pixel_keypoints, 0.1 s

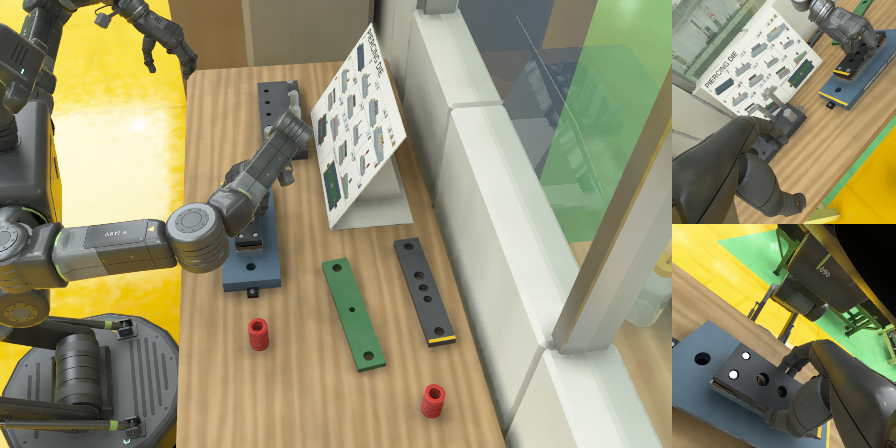R -193 -27 1482, -1 68 73, -99 9 -9, 49, tips 14 15 125, 23 79 125, 6 79 125, -10 43 56, -22 42 51. L -384 -356 1588, -2 67 74, -98 -14 11, 68, tips 15 -5 124, 23 -88 125, 6 -89 125, -10 -40 66, -21 -39 59. Base. Camera 1163, 1 -67 -74

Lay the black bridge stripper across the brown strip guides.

R405421502422480501397483502t504545485i498476495m500476493r500500500l500500500 L325201500315266500353273500t500500500i500500500r500500500l500500499
